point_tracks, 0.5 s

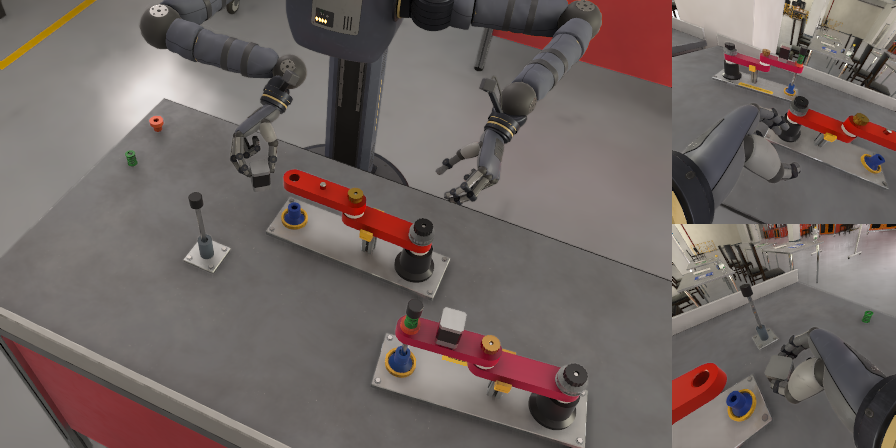R -164 -118 1367, 17 98 9, -96 18 -22, 31, tips 15 23 124, 23 69 125, 6 69 125, -10 40 58, -21 40 52. L 227 -84 1307, -79 49 38, -17 -76 62, 56, tips 15 -11 124, 24 -82 126, 6 -82 125, -10 -40 66, -22 -40 59. Base. Camera 1077, 5 -64 -77
0: (247.8, 111.7, 1.356)
1: (269.8, 165.9, 1.373)
2: (246.0, 169.9, 1.362)
3: (0.015, 0.023, 0.124)
4: (0.023, 0.069, 0.125)
5: (0.006, 0.069, 0.125)
6: (-0.010, 0.040, 0.058)
7: (-0.021, 0.040, 0.052)
10: (498.3, 150.3, 1.262)
11: (441.2, 168.3, 1.331)
12: (451.7, 195.3, 1.284)
13: (0.015, -0.011, 0.124)
14: (0.024, -0.082, 0.126)
15: (0.006, -0.082, 0.125)
16: (-0.010, -0.040, 0.066)
17: (-0.022, -0.040, 0.059)
base: (0.000, 0.000, 0.000)

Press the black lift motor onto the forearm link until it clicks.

0: (247.5, 83.1, 1.256)
1: (279.7, 136.9, 1.282)
2: (263.9, 143.5, 1.267)
3: (0.019, 0.063, 0.107)
4: (0.021, 0.048, 0.118)
5: (0.005, 0.047, 0.116)
6: (-0.011, 0.042, 0.056)
7: (-0.022, 0.042, 0.050)
10: (498.5, 150.2, 1.262)
11: (441.4, 168.4, 1.331)
12: (451.9, 195.3, 1.284)
13: (0.016, -0.011, 0.124)
